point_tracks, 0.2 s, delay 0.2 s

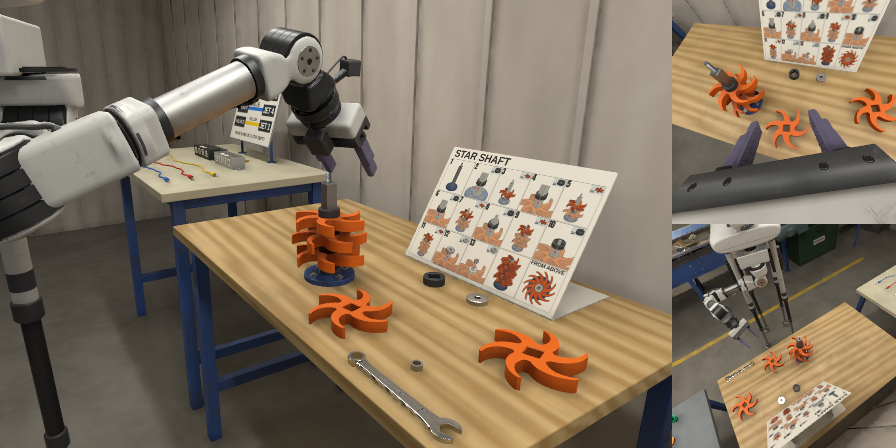R 22 -95 825, 36 54 76, 85 14 -50, 66. Base. Camera 446, 0 -96 -29
0: (320.4, 112.3, 0.734)
1: (326.2, 162.4, 0.846)
2: (372.2, 166.6, 0.803)
base: (0.000, 0.000, 0.000)

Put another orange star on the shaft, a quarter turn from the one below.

0: (320.5, 112.3, 0.735)
1: (326.2, 162.4, 0.847)
2: (372.2, 166.5, 0.804)
base: (0.000, -0.009, 0.000)
